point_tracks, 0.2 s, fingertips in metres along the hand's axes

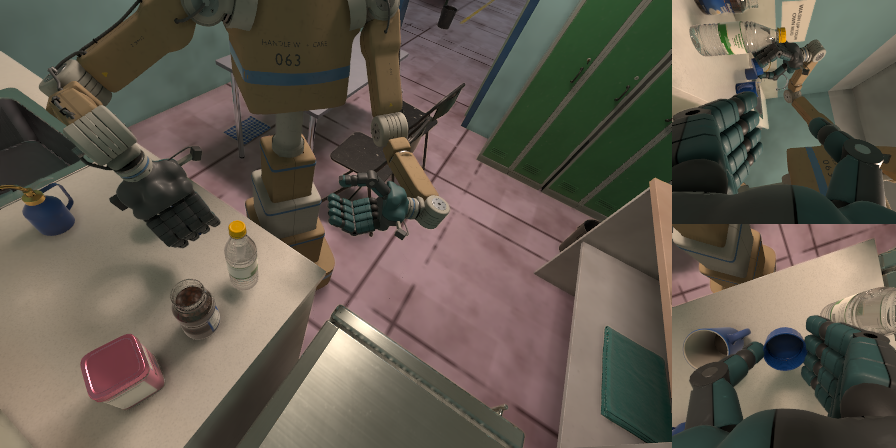R -349 -14 728, 12 49 86, 60 66 -45, 57, tips 0 -42 179, 43 41 183, 14 41 183, -14 41 184, -43 41 183. L 17 -71 798, -96 -14 -24, 27 -65 -71, 73, tips 0 51 180, 43 -47 184, 14 -47 184, -14 -47 184, -43 -47 184. Camera 1690, 16 -61 -78
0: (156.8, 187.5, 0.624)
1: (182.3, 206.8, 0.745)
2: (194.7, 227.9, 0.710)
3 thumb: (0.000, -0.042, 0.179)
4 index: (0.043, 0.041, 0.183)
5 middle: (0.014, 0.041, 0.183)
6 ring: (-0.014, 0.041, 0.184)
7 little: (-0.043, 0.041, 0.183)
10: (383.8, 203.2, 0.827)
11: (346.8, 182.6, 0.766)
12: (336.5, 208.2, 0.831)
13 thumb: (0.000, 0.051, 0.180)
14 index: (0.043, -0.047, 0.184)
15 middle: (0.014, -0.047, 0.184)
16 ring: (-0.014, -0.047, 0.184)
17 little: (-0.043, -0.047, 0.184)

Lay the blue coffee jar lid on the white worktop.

0: (154.1, 205.1, 0.636)
1: (174.2, 226.3, 0.750)
2: (183.7, 244.0, 0.723)
3 thumb: (0.000, -0.013, 0.171)
4 index: (0.043, 0.027, 0.181)
5 middle: (0.014, 0.027, 0.181)
6 ring: (-0.014, 0.027, 0.181)
7 little: (-0.043, 0.028, 0.181)
10: (383.9, 203.5, 0.827)
11: (346.9, 182.7, 0.765)
12: (336.5, 208.4, 0.831)
14 index: (0.043, -0.048, 0.184)
15 middle: (0.014, -0.048, 0.184)
16 ring: (-0.014, -0.049, 0.184)
17 little: (-0.043, -0.048, 0.184)
